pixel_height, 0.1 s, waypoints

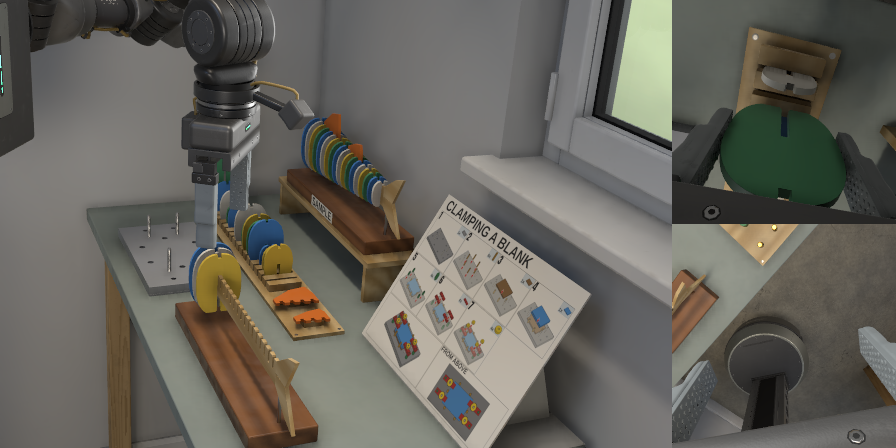R -99 393 996, 0 100 0, -19 0 -98, 110. L -210 724 2126, 0 100 0, 92 0 38, 77. Base. Camera 835, 2 37 93, 100 -7 0

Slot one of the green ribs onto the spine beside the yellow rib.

R222216443500500500500 L224157151500501500494 B500500500
